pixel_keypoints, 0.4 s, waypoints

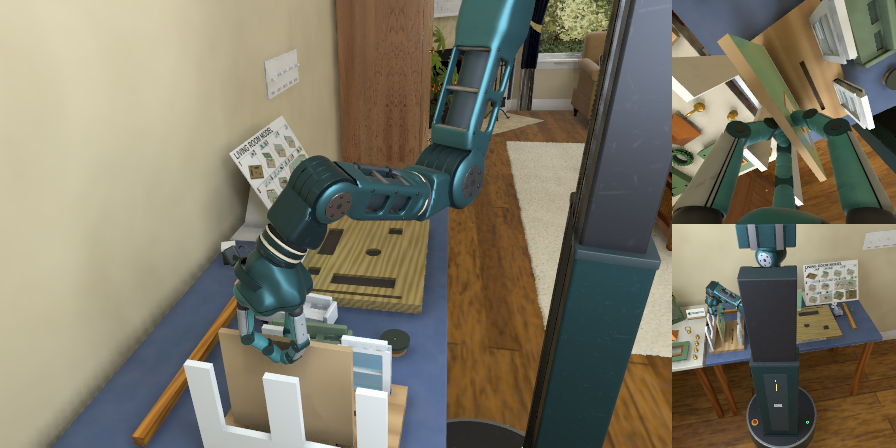R -74 177 642, 5 89 45, 96 -16 21, 3, tips 0 -6 151, 15 9 153, -6 3 151. Base. Camera 631, -5 -89 -44

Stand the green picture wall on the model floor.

R435560484430676483457667487t500519487i470482478m524486481 B500500500
